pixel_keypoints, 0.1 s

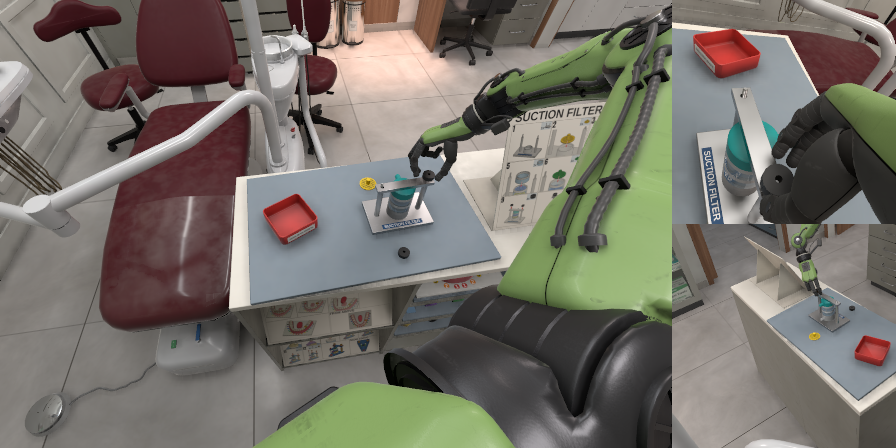R 221 -123 707, -7 76 64, -90 -33 29, 35, tips 16 22 124, 24 72 126, 7 72 126, -10 40 66. Base. Camera 655, 0 -59 -81

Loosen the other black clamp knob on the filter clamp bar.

R605349499601427501581419498t499503501i500495500m500495500r500500500
